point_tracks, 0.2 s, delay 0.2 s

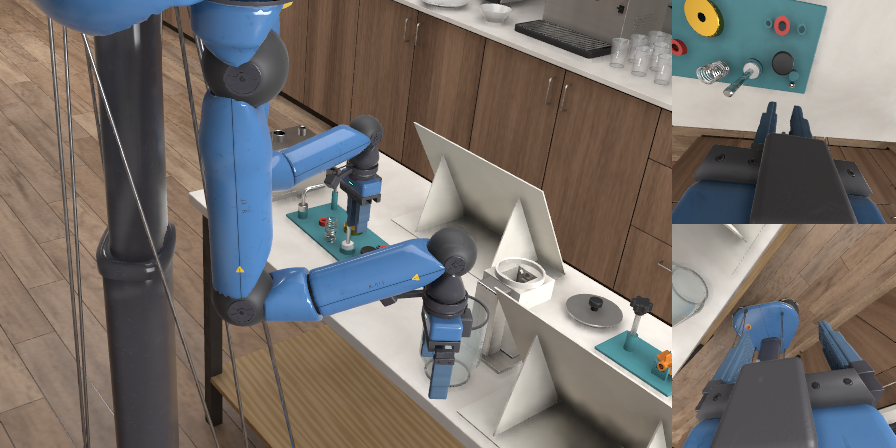R 158 236 1382, -6 87 49, 2 50 -87, 94. L 48 -1 1927, -7 87 49, 51 45 -73, 22. Base. Camera 1067, 6 -87 -49
0: (442.2, 308.2, 1.323)
1: (428.8, 347.1, 1.432)
2: (437.6, 392.5, 1.333)
10: (360.4, 175.0, 1.868)
11: (361.1, 227.0, 1.911)
12: (351.2, 218.5, 1.942)
base: (0.000, 0.000, 0.000)

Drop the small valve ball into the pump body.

0: (442.2, 308.0, 1.323)
1: (428.8, 346.9, 1.432)
2: (437.6, 392.3, 1.333)
10: (361.0, 204.1, 1.888)
11: (362.1, 255.0, 1.931)
12: (352.1, 246.3, 1.962)
